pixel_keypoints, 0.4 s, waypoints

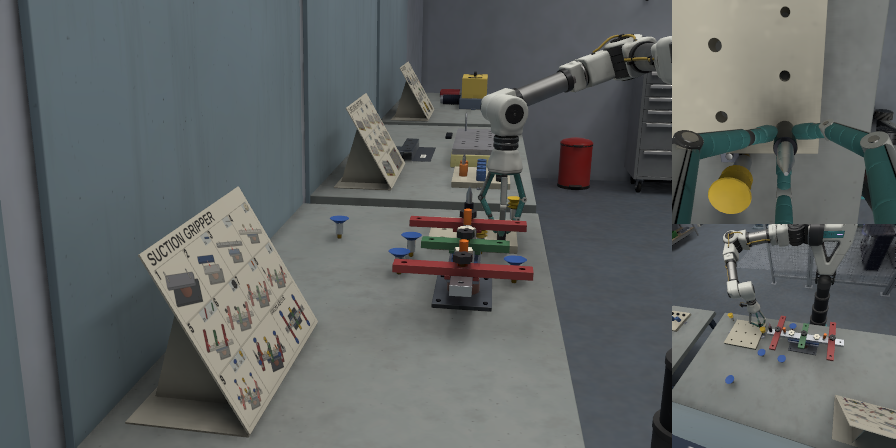R 408 14 1967, 1 96 27, 76 17 -63, 16, tips 0 -13 199, 13 8 199, -13 7 199. Base. Camera 603, 0 -96 -27

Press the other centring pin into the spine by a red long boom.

R666424497659494496669497498t500519493i475485489m527485488 B500500500
